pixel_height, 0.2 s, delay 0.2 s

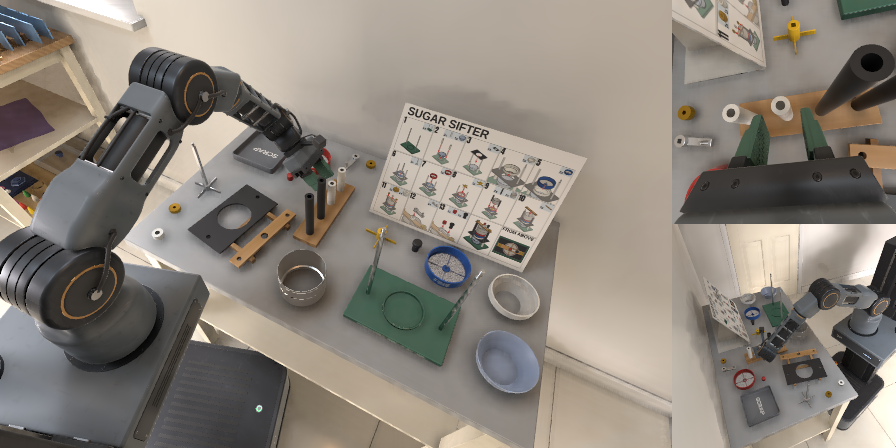R -6 652 669, 64 69 -33, -45 -1 -89, 40. Base. Camera 741, 4 78 62, 100 -5 0

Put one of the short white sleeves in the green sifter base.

R330191053
